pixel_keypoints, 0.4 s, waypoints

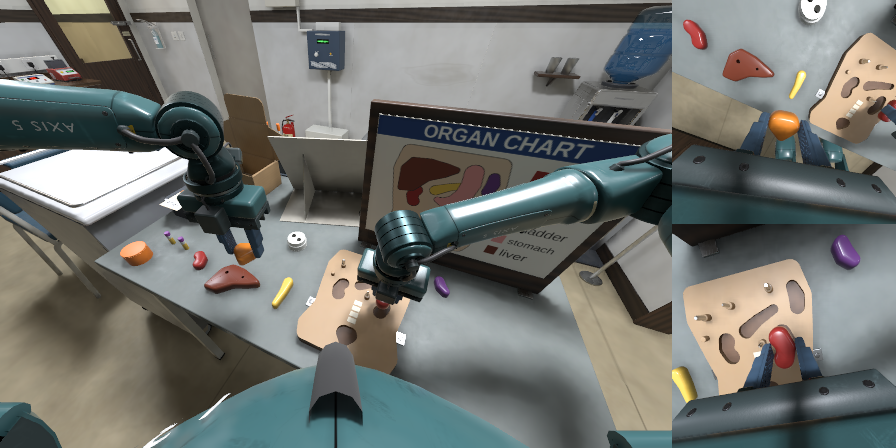R 104 143 461, 8 59 80, 92 26 -29, 31. L -162 42 396, 1 74 68, 99 11 -12, 41. Base. Head 0 42. Camera 490, 0 -74 -67

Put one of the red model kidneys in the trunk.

R555569514538599509559611512 L385449500423537501394531499 B500500500
